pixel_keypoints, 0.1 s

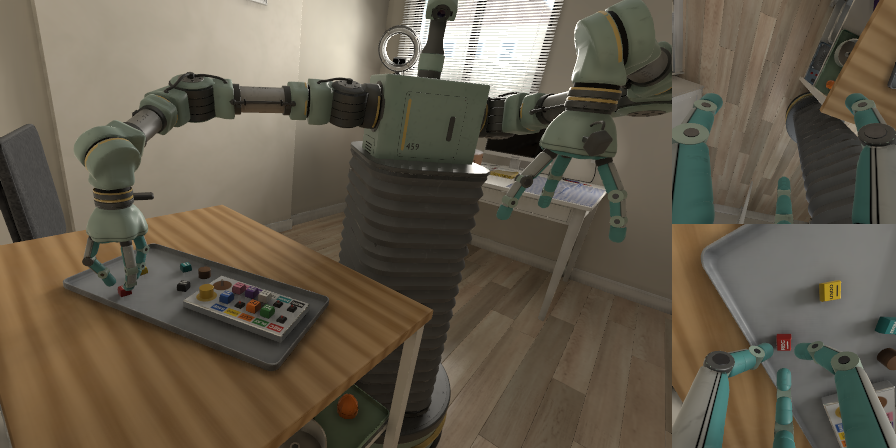R -406 104 676, -10 93 35, 96 -1 28, 29, tips 0 -23 147, 19 11 147, -19 11 147. L 331 -16 537, -10 93 36, -98 -3 -18, 142, tips 0 82 147, 71 -41 147, -71 -41 147. Base. Camera 419, 10 -93 -35

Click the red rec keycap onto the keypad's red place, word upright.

R282497504274585502305584504t500500499i500500500m500500500 L741364500 B500500500
